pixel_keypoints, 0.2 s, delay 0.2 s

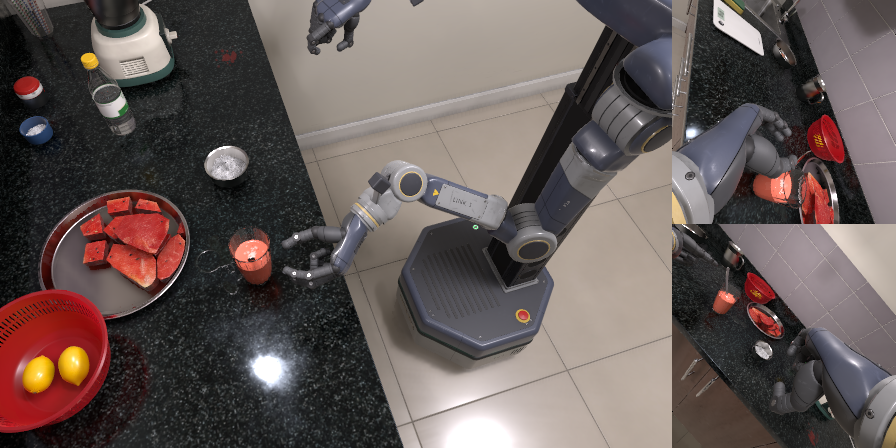R -19 -347 1040, -31 61 73, -75 32 -58, 29, tips 16 16 107, 16 77 108, 6 43 74, -10 40 66, -21 39 59. L -77 58 879, -98 13 12, -10 -97 22, 31, tips 15 -24 124, 24 -70 126, 6 -70 125, -10 -40 66, -22 -39 59. Camera 954, -1 -53 -85

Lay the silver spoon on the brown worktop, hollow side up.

R509163500500242501480247498t500500500i500500500m500500500r500500500l500500500 L508532530439525515443564521t500501500i500501500r500500500l500500500
